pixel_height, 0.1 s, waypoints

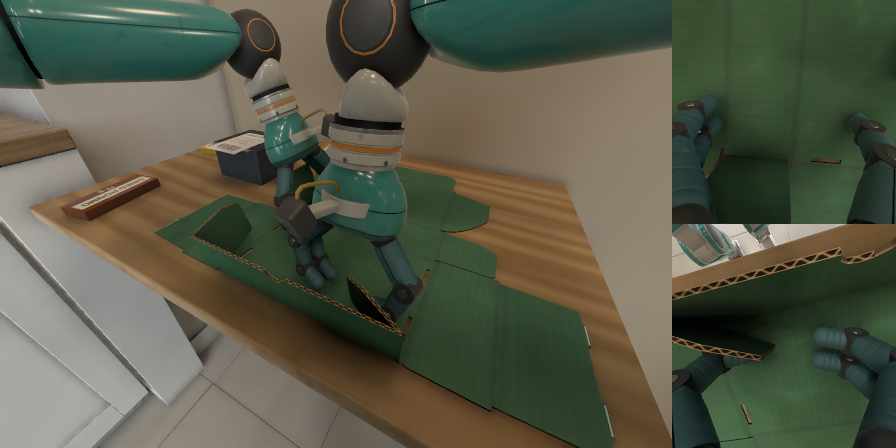R 11 226 185, -8 99 -15, -77 3 64, 48, tips 0 -33 129, 12 32 131, -12 32 131. L -28 221 358, 33 93 -14, -47 3 -88, 121, tips 0 70 145, 12 -68 146, -12 -69 147. Base. Head 12 35. Camera 241, 0 57 82, 100 0 0

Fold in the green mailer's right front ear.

R338294028496508501499t500500501i500500500m500500501 L318214009502500499485t500492502i500500500m500506501 E499498
